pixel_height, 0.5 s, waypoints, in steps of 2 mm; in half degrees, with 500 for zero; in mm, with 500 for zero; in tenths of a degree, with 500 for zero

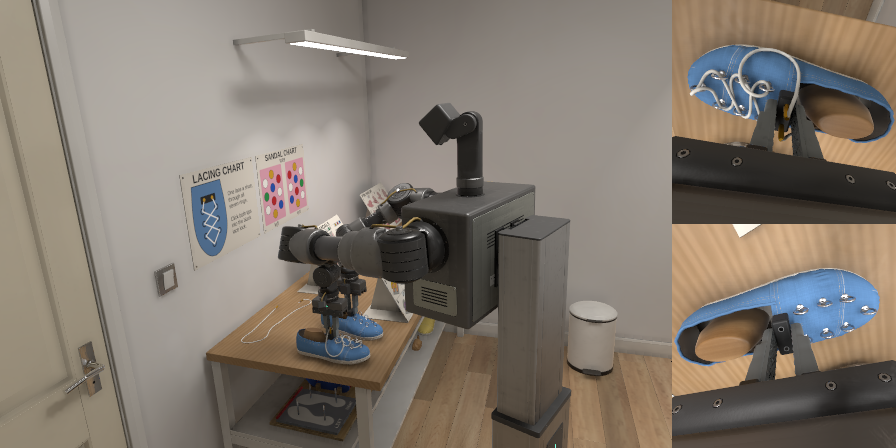R 3 766 1662, 0 100 0, 82 0 -57, 18. L -69 761 1482, 1 100 -1, -89 1 45, 18. Base. Camera 852, -2 25 97, 100 7 0

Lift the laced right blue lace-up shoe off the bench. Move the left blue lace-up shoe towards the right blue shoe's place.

R349307051500498501482 L320330070501478501482 B500500500
